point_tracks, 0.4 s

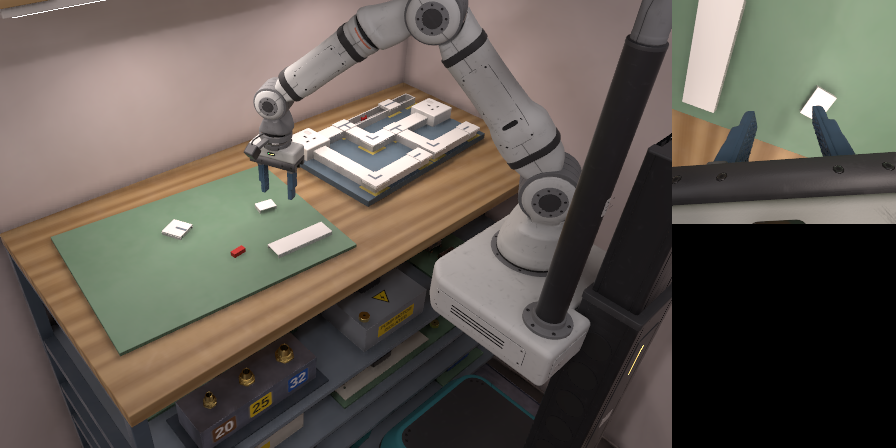R -130 -77 1368, -2 79 61, -91 -27 31, 56. Base. Camera 1744, 4 -79 -61
0: (275.4, 142.2, 1.294)
1: (292.4, 192.9, 1.356)
2: (262.5, 184.5, 1.379)
base: (0.000, 0.000, 0.000)

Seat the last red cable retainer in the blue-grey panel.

0: (242.5, 168.9, 1.214)
1: (259.4, 223.8, 1.269)
2: (233.5, 210.1, 1.305)
